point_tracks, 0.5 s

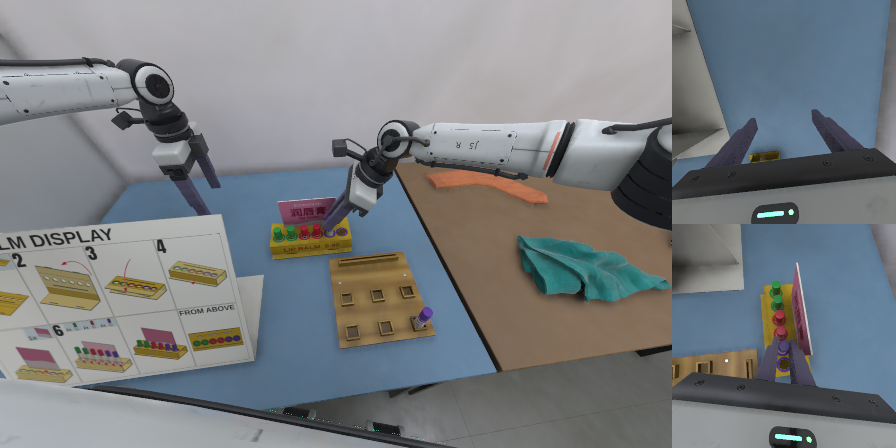R -17 -6 562, -49 54 69, 12 -74 66, 18. L -322 -67 571, -1 66 75, -13 -75 65, 102. Base. Head 8 48. Camera 498, 0 -67 -74
0: (354.5, 190.3, 0.479)
1: (327.0, 226.4, 0.549)
2: (329.2, 215.3, 0.574)
10: (185.5, 155.0, 0.481)
11: (214.0, 181.8, 0.610)
12: (202.7, 213.9, 0.531)
base: (0.000, 0.000, 0.000)
head: (0.141, 0.838)

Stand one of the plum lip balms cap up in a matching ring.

0: (354.0, 199.3, 0.498)
1: (327.0, 235.4, 0.563)
2: (329.9, 220.0, 0.598)
10: (185.6, 154.9, 0.481)
11: (214.1, 181.8, 0.611)
12: (202.8, 213.9, 0.531)
head: (0.139, 0.836)
